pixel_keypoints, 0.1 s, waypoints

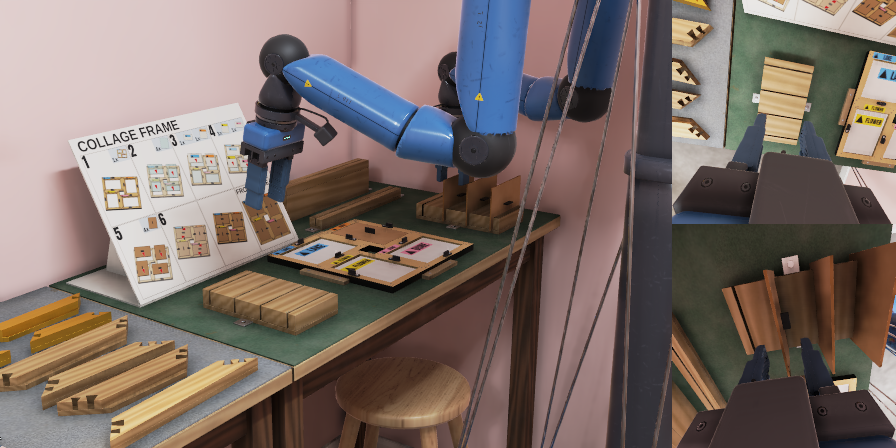R 244 -99 2039, 0 95 30, 80 18 -57, 42. L -112 -44 1543, -16 90 41, 60 -24 76, 44. Base. Camera 614, -1 -95 -30

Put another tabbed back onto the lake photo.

R616358503603439502626445504 L439350501442451500416463500 B500500500
